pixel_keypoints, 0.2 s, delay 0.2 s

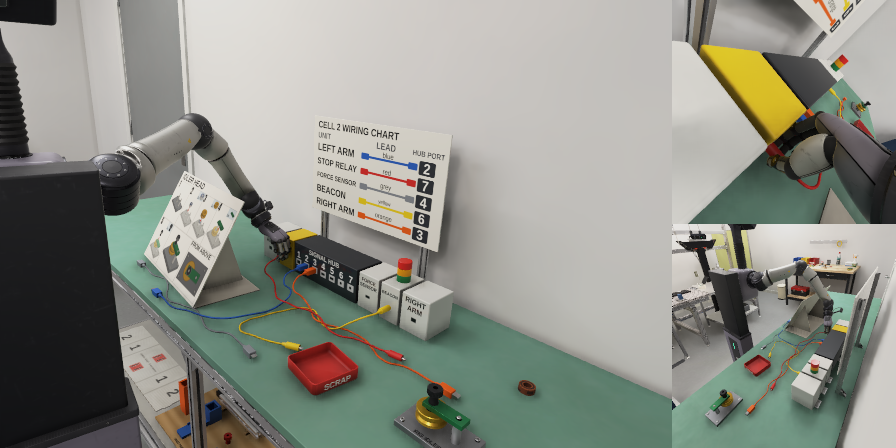R -168 97 1382, 6 90 43, 83 19 -52, 9, tips 11 27 104, 18 50 106, 4 48 106, -10 42 101. Base. Camera 585, 4 -95 -32

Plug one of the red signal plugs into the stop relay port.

R441493500443543498448546502t501521492i498487494m500492496r501498499 B500500500
